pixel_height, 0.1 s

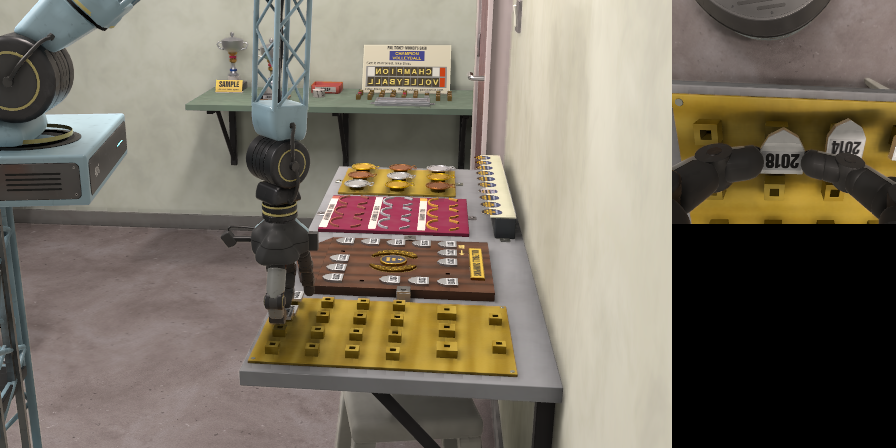R -96 609 1396, 1 100 3, 12 -3 99, 29, tips 0 -29 158, 30 109 169, 0 24 160, -30 104 172. Base. Camera 651, 0 30 95, 100 0 0

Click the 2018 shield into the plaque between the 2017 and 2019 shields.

R293300051501500500485t500503499i500497502m500496498r500499501 B500500500
